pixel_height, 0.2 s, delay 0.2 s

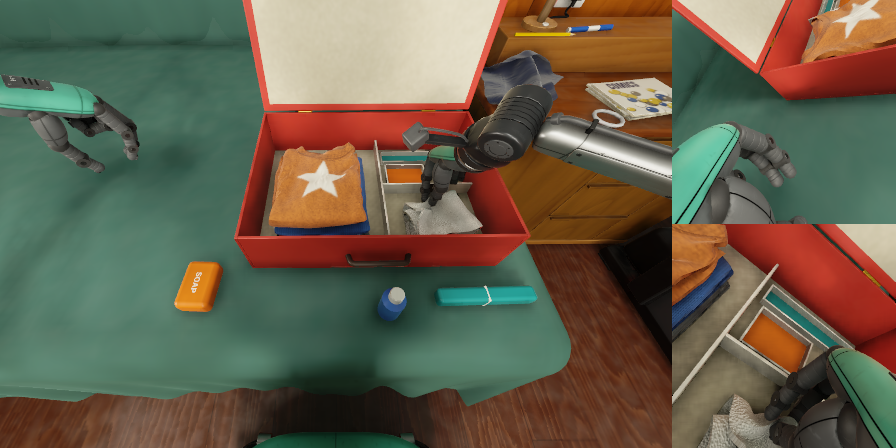R 183 390 324, -1 98 -18, 1 18 98, 0, tips 13 40 124, 24 51 125, 0 57 126, -10 43 56, -22 42 51. L -359 289 323, 0 100 0, -73 0 -69, 34, tips 15 -23 125, 24 -71 125, 7 -72 126, -10 -40 66, -22 -39 59. Base. Head 0 27. Camera 437, 0 83 56, 100 0 0

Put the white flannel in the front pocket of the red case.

R428195043512500500501t506534483i495484492m505483490r500500500l500500500 L111156148500500500501t500500500i500500500r500500499l500500500 B500500500
